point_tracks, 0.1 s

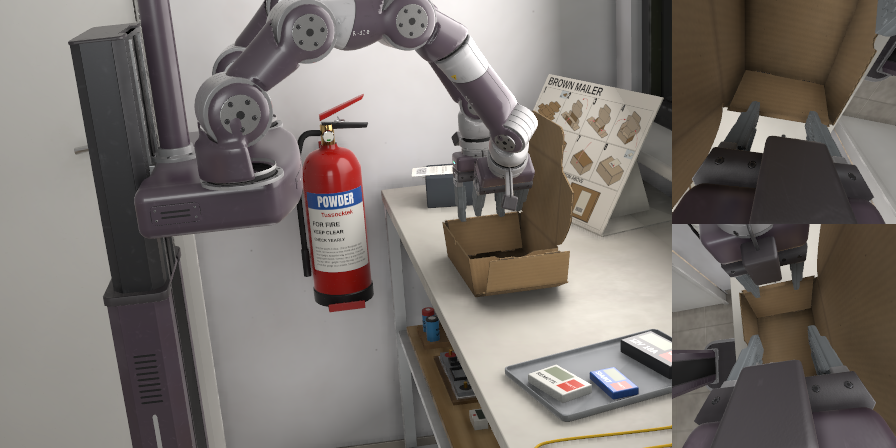R 300 -37 1812, 2 55 84, 99 -13 6, 66. L 289 -25 1938, 10 94 33, -99 13 -8, 67. Base. Camera 676, -10 -95 -30
0: (504.7, 164.6, 1.712)
1: (474.0, 206.1, 1.809)
2: (519.2, 200.1, 1.815)
10: (477.3, 152.5, 1.898)
11: (458.7, 213.3, 1.935)
12: (501.5, 207.7, 1.941)
base: (0.000, 0.000, 0.000)

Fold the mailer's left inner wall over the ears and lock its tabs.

0: (499.8, 181.0, 1.766)
1: (469.4, 217.0, 1.868)
2: (513.2, 211.2, 1.873)
10: (477.0, 156.8, 1.901)
11: (458.8, 217.5, 1.938)
12: (501.4, 211.8, 1.944)
